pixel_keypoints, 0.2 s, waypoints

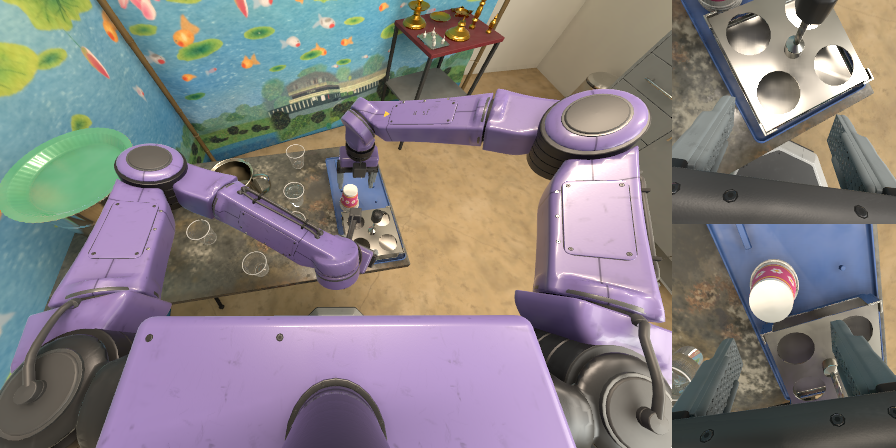R 58 -122 663, 0 45 89, 100 -3 1, 78. L 58 62 595, 28 -2 96, 88 40 -24, 82. Base. Head 0 63. Camera 697, 0 -45 -89

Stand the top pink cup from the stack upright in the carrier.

R518399557500441548531438549 L517543470539541489502524474 B500500500
